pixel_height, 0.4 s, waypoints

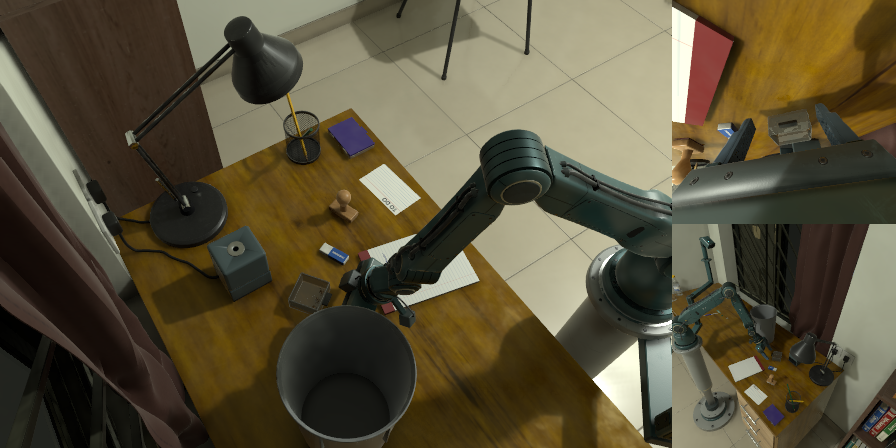R -3 1031 486, -50 85 19, -36 0 -93, 85. Camera 1064, -1 84 54, 100 1 0

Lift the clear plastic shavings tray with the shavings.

R331300026500501500463
